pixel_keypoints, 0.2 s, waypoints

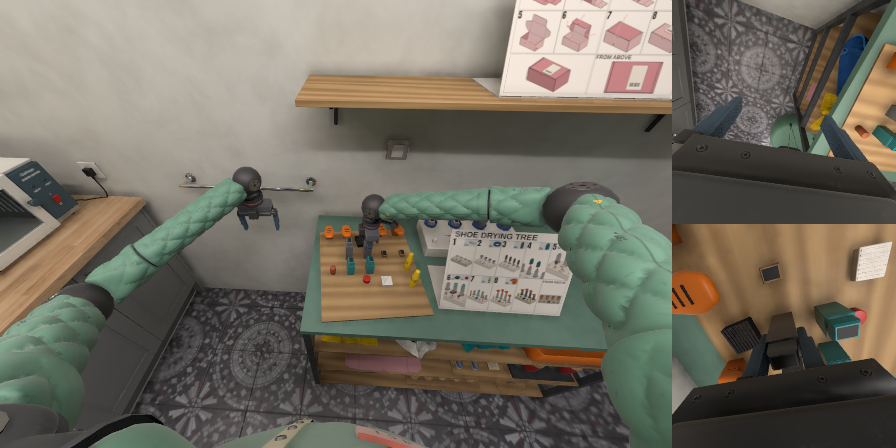R 133 88 962, 0 71 70, 6 70 -71, 36. L -285 10 892, 0 72 70, 100 0 0, 110. Base. Camera 1637, 0 -71 -70

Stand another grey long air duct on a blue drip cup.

R540484465536511464538524472 L418466500442502500409502500 B500500500
